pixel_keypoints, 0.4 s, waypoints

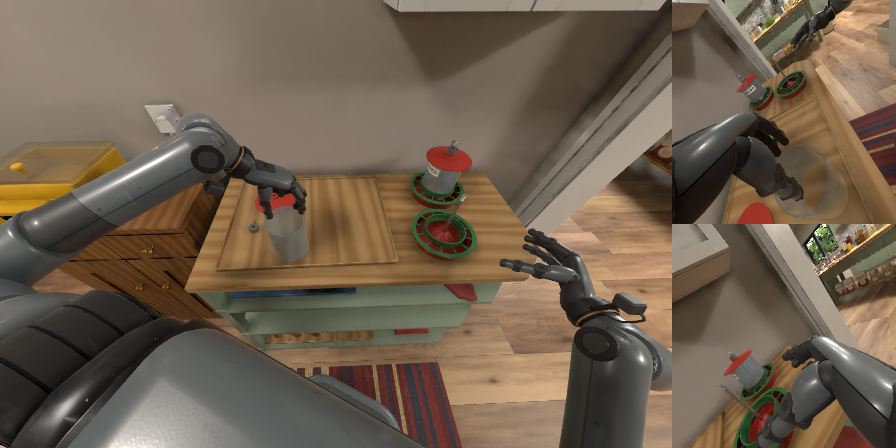R 407 57 501, -58 -42 70, 80 -45 39, 96, tips 17 -13 122, 29 106 123, 6 107 125, -18 107 121. L -125 -33 548, 0 65 76, -95 25 -21, 55, tips 16 -11 127, 27 -87 126, 6 -78 126, -13 -40 76. Base. Head 25 49. Camera 1315, 0 -65 -76

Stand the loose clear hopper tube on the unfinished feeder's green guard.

R757585500 L437416500423486492470470508t501548480i505457481m500449483r493410529 B500500500
